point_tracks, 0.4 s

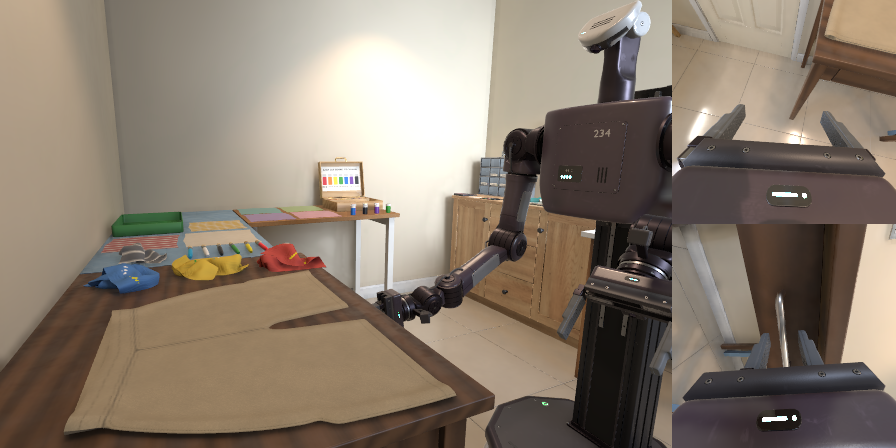R 54 250 942, -92 20 -35, -12 -97 -22, 40. L 403 181 558, -59 77 -25, -54 -15 83, 110. Base. Camera 451, 0 -99 -17
0: (397.4, 309.2, 0.984)
1: (357.8, 333.3, 0.948)
2: (355.1, 311.6, 0.935)
10: (637.7, 279.9, 0.588)
11: (560.7, 328.1, 0.612)
12: (661.1, 364.9, 0.505)
base: (0.000, 0.000, 0.000)

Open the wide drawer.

0: (393.6, 310.5, 0.979)
1: (353.6, 334.8, 0.944)
2: (350.8, 312.9, 0.931)
10: (637.8, 279.9, 0.588)
11: (560.8, 328.0, 0.612)
12: (661.2, 364.9, 0.505)
